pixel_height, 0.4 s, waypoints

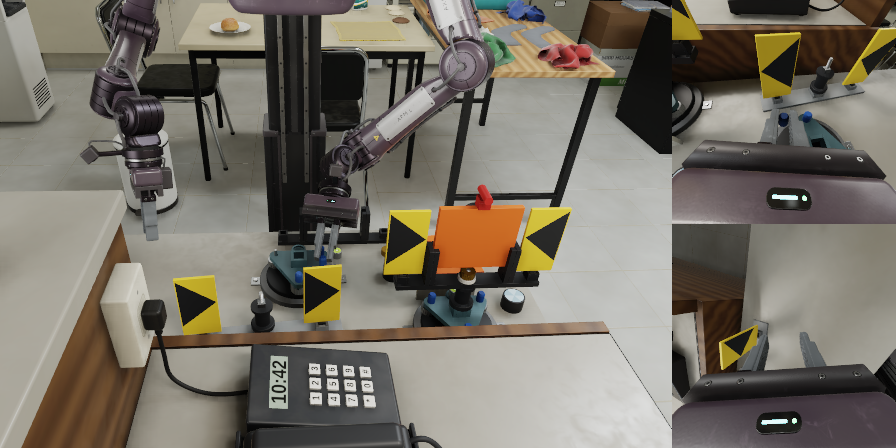R -326 593 795, 3 94 -34, -40 32 86, 44. L -6 665 824, -14 51 -85, -99 0 16, 14. Base. Camera 764, 2 58 81, 100 -3 0

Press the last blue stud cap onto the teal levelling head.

R149229172 L286233113499510500486 B500500500
